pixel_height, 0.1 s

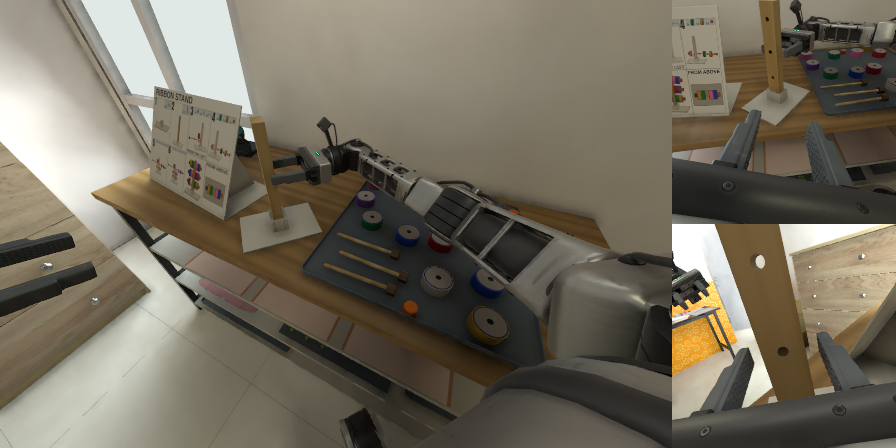R -141 251 457, -93 1 -37, -37 1 93, 64. L -306 200 165, 51 30 80, 77 26 -59, 46. Base. Head -23 42. Camera 414, 0 67 74, 100 0 0

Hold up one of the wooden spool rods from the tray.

R285167169500501497500 L110255198482503499500 B500500500
